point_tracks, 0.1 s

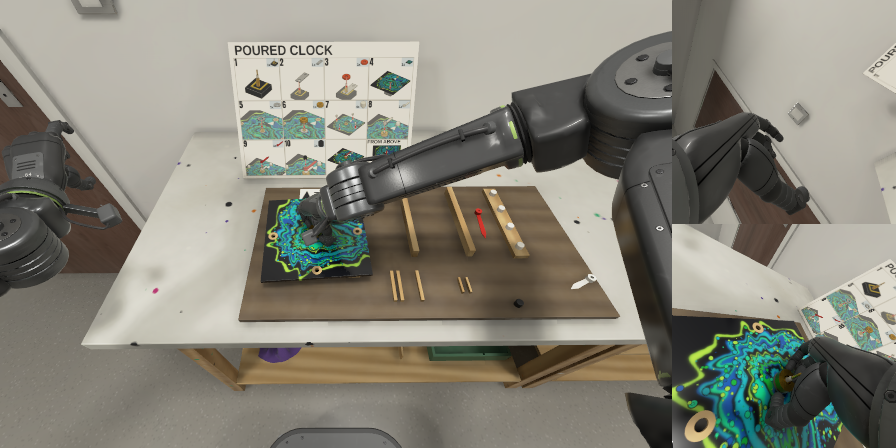R -39 20 578, 2 65 76, -61 -60 52, 20, tips 14 17 91, 14 61 91, 5 37 61, -8 34 55, -18 33 50. L -405 -107 457, -28 -23 93, 19 94 29, 45, tips 13 0 102, 13 -79 103, 5 -37 62, -8 -34 55, -18 -33 51. Base. Head 0 50. Camera 499, 0 -64 -77
0: (310.0, 188.4, 0.486)
1: (321.1, 239.0, 0.567)
2: (309.6, 226.8, 0.588)
3: (0.014, 0.017, 0.091)
4: (0.014, 0.061, 0.091)
5: (0.005, 0.037, 0.061)
6: (-0.008, 0.034, 0.055)
7: (-0.018, 0.033, 0.050)
10: (22.0, 155.6, 0.345)
11: (86.8, 175.2, 0.467)
12: (68.3, 133.6, 0.448)
13: (0.013, 0.000, 0.102)
14: (0.013, -0.079, 0.103)
15: (0.005, -0.037, 0.062)
16: (-0.008, -0.034, 0.055)
17: (-0.018, -0.033, 0.051)
base: (0.000, 0.000, 0.000)
head: (-0.001, 0.873)

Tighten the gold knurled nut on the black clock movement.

0: (310.0, 188.4, 0.486)
1: (323.4, 236.4, 0.571)
2: (306.7, 228.8, 0.584)
4: (0.013, 0.062, 0.091)
5: (0.005, 0.037, 0.062)
7: (-0.017, 0.033, 0.049)
10: (21.3, 156.0, 0.345)
11: (86.3, 175.4, 0.467)
12: (67.8, 134.0, 0.448)
13: (0.013, -0.001, 0.102)
15: (0.005, -0.036, 0.063)
16: (-0.008, -0.034, 0.056)
17: (-0.018, -0.033, 0.050)
head: (0.000, 0.872)
